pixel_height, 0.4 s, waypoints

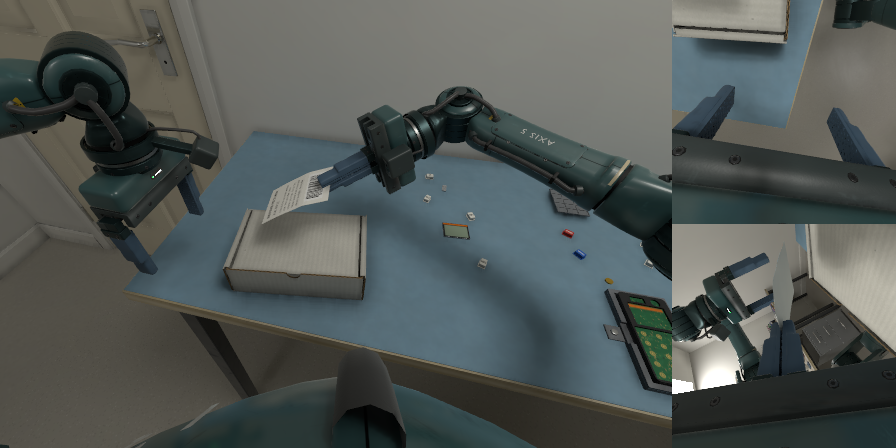R -11 279 354, -89 31 -34, 34 94 -3, 0. L -224 319 290, -1 100 0, -25 0 -97, 100. Base. Head 4 46. Camera 460, 0 72 70, 100 0 0

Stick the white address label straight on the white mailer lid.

R328181181500500500499 L172232141500500500500 B500499499
